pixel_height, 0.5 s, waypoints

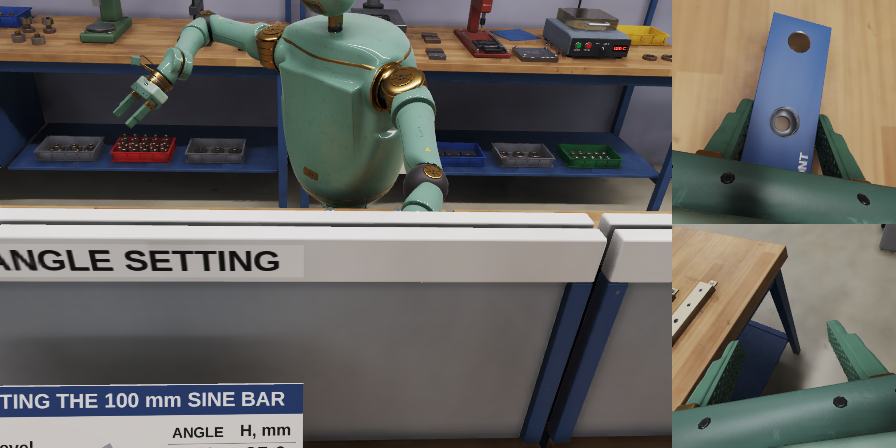R -555 638 1535, -64 59 -49, -61 -1 79, 80. L -41 786 825, -60 80 7, 11 -1 99, 58. Base. Camera 806, 2 53 85, 100 -4 0

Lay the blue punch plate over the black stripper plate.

R124116169500500500500 L298332050500500501490
